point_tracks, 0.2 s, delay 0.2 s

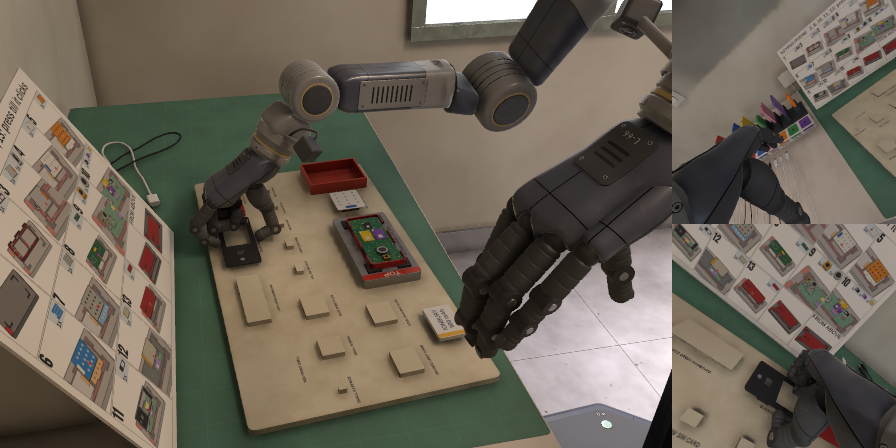R -137 29 946, 2 87 50, -96 15 -24, 30, tips 16 15 107, 16 78 108, 6 43 74, -10 40 65, -22 39 59. L 148 54 470, 0 84 55, 96 -15 23, 96, tips 15 12 123, 21 -106 124, 4 -106 125, -13 -107 122, -28 -104 102. Base. Camera 1350, 0 -84 -54
0: (229.3, 166.1, 0.887)
1: (255.2, 241.0, 0.952)
2: (219.5, 246.8, 0.940)
3: (0.016, 0.015, 0.107)
4: (0.016, 0.078, 0.108)
5: (0.006, 0.043, 0.074)
6: (-0.010, 0.040, 0.065)
7: (-0.022, 0.039, 0.059)
10: (581.9, 145.9, 0.404)
11: (619.3, 286.8, 0.483)
12: (471.0, 315.9, 0.456)
13: (0.015, 0.012, 0.123)
14: (0.021, -0.106, 0.124)
15: (0.004, -0.106, 0.125)
16: (-0.013, -0.107, 0.122)
17: (-0.028, -0.104, 0.102)
base: (0.000, 0.000, 0.000)

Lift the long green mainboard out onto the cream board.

0: (231.7, 157.9, 0.880)
1: (257.3, 233.9, 0.945)
2: (222.0, 239.6, 0.933)
3: (0.016, 0.016, 0.106)
6: (-0.010, 0.041, 0.066)
7: (-0.022, 0.039, 0.060)
10: (582.0, 146.2, 0.404)
11: (619.4, 287.0, 0.483)
12: (471.0, 316.1, 0.456)
